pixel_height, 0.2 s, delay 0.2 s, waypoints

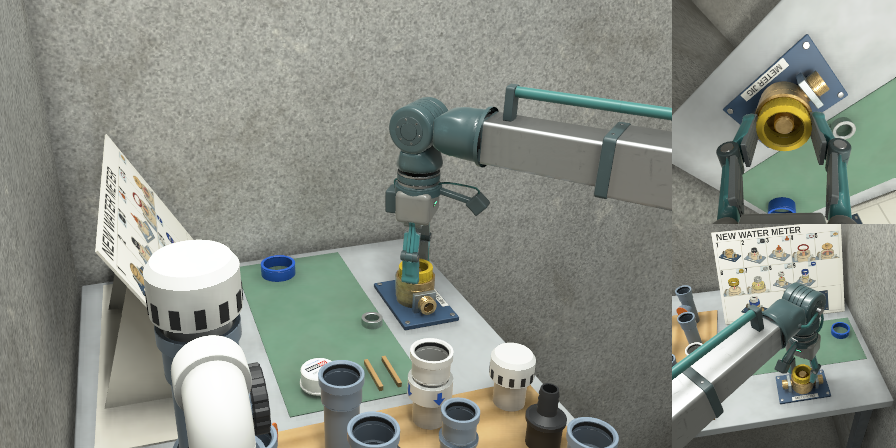R 117 528 992, 0 100 -1, -36 0 -93, 51. Camera 594, -1 42 91, 100 1 0

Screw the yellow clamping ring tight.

R415265066500456500509
